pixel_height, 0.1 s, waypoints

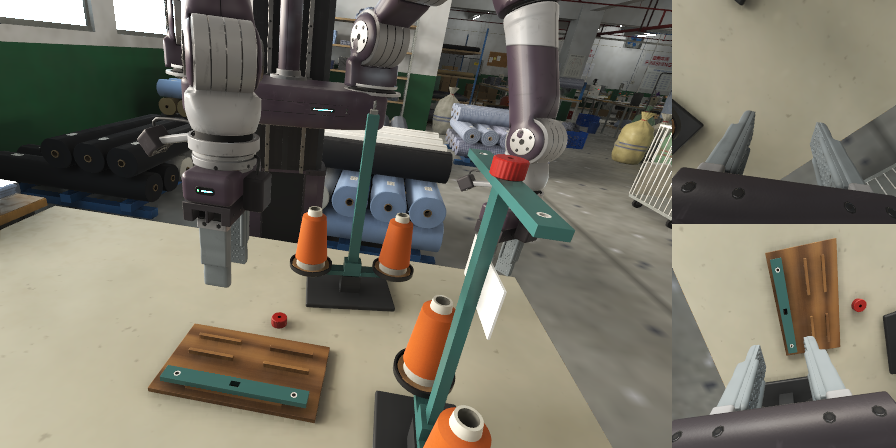R -104 237 377, 0 100 0, 13 0 99, 42. L 302 310 545, -1 100 0, 86 1 51, 60. Base. Camera 460, 4 42 91, 99 -10 0

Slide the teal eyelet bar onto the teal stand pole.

R228279198500501500500 L491269150 B500500500
